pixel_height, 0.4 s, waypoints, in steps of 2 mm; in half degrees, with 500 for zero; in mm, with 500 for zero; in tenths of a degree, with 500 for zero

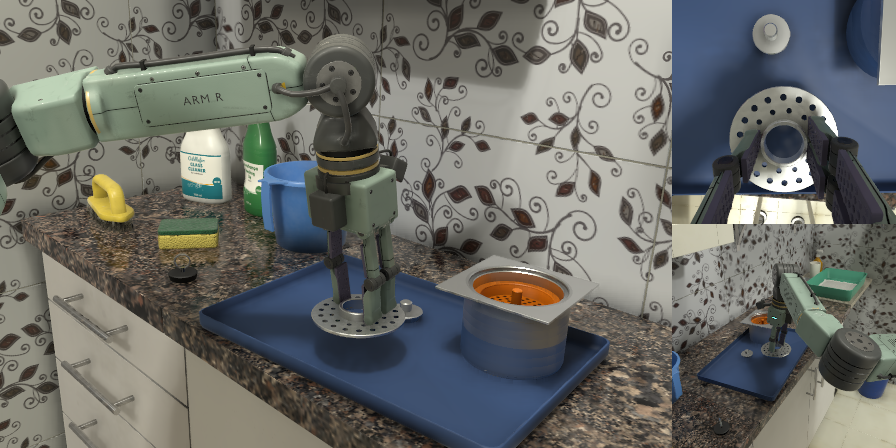R 31 314 699, 10 99 12, 74 0 -67, 42. Base. Camera 1211, 0 31 95, 100 -1 0

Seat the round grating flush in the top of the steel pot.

R421229486500499500491
